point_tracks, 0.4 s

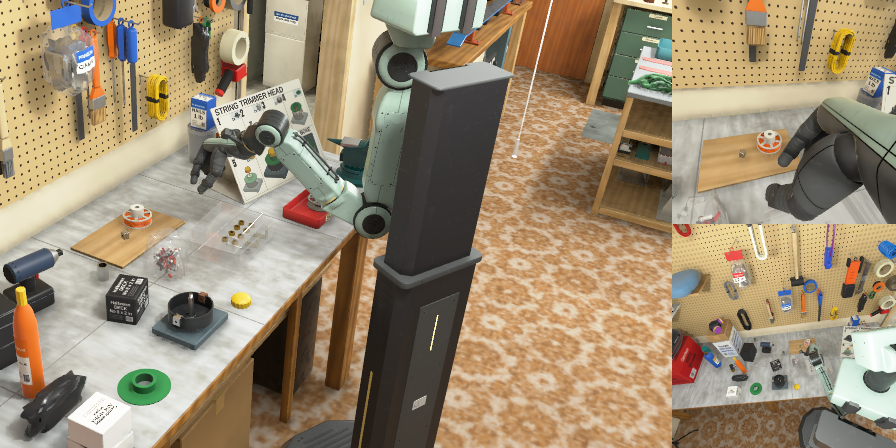R -346 -105 1908, -52 82 23, -51 -51 69, 13, tips 19 34 148, 21 79 150, 8 52 89, -13 49 79. Base. Camera 1128, 10 -86 -50
0: (221.1, 141.3, 1.881)
1: (200.6, 184.7, 1.897)
2: (195.6, 178.5, 1.920)
3: (0.019, 0.034, 0.148)
4: (0.021, 0.079, 0.150)
5: (0.008, 0.052, 0.089)
6: (-0.013, 0.049, 0.079)
base: (0.000, 0.000, 0.000)

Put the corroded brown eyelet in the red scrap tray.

0: (217.7, 142.7, 1.871)
1: (198.5, 187.2, 1.884)
2: (192.4, 181.2, 1.905)
4: (0.020, 0.079, 0.150)
6: (-0.013, 0.049, 0.080)
